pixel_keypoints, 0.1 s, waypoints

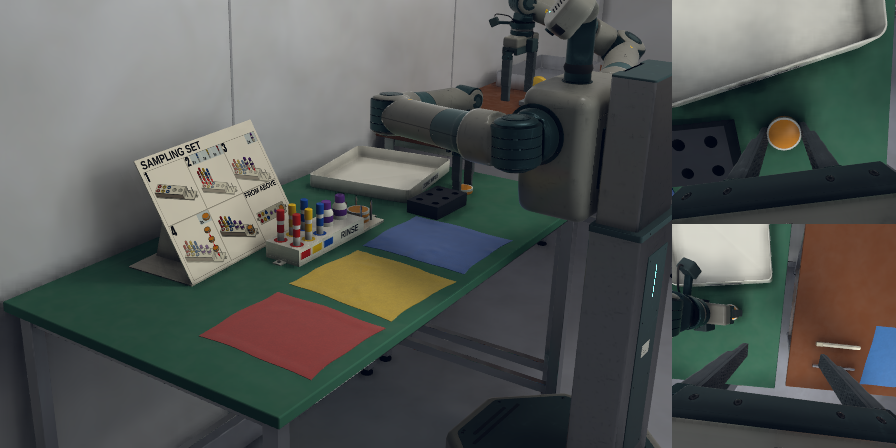R 521 -379 2732, -1 93 37, 62 -28 74, 128. L 359 -102 2697, 0 93 37, 58 -30 76, 56. Base. Camera 899, 1 -93 -36

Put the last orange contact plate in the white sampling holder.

R682241500666310500690296500 L627362494631419493619427495
